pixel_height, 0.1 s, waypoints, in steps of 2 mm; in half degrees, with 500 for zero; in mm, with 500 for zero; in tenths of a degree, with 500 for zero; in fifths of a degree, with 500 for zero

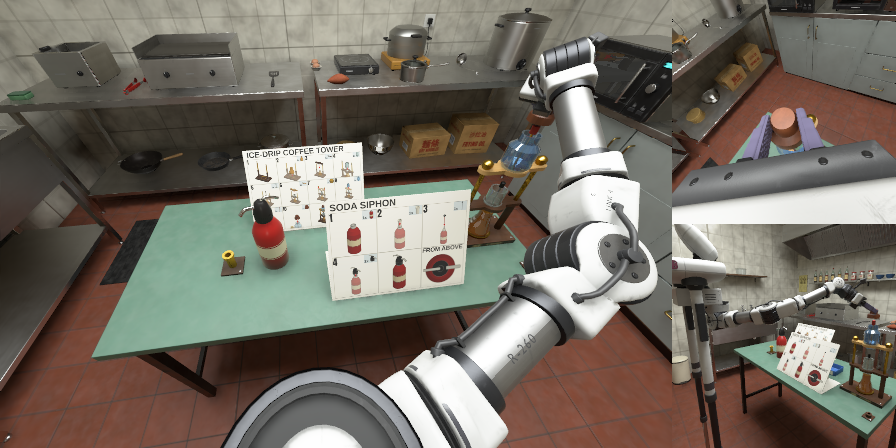R 517 243 639, 56 54 63, 75 0 -67, 35. Base. Head -7 46. Camera 1475, 0 72 70, 100 0 0

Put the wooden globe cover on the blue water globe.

R543112607499499501466 B500500500 E499500
